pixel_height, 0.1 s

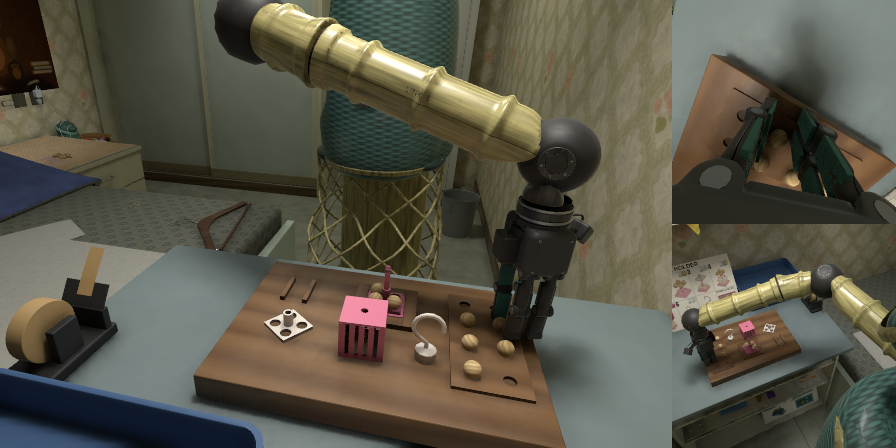R 262 352 476, 0 100 0, 4 0 -100, 30. Camera 417, 1 41 91, 100 -2 0

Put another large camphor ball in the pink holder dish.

R516316064500500500484
